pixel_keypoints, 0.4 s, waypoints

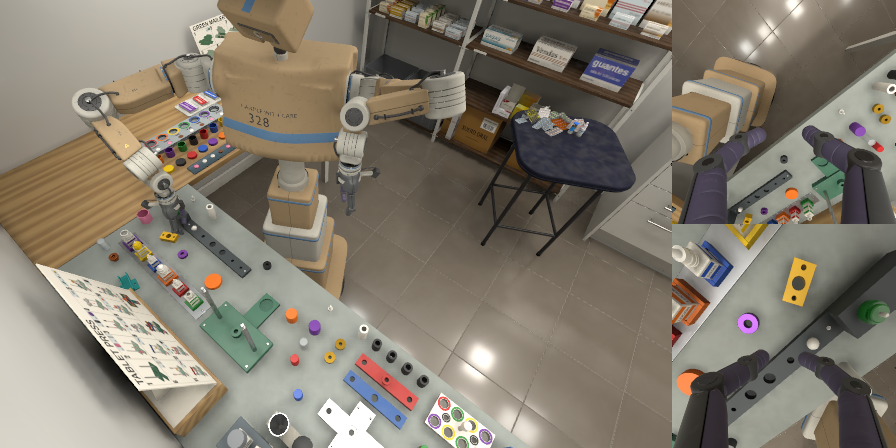R -544 8 1198, -4 60 80, -7 -80 60, 30, tips 0 -24 146, 0 23 147. L 31 -58 1022, -4 61 80, 21 78 -59, 37, tips 0 27 146, 0 -27 147. Base. Camera 1081, 4 -60 -80

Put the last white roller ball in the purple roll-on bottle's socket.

R345466556354503555357491549t500501500i500500500 L512427500511483497507458502t500499500i500500500 B500500500
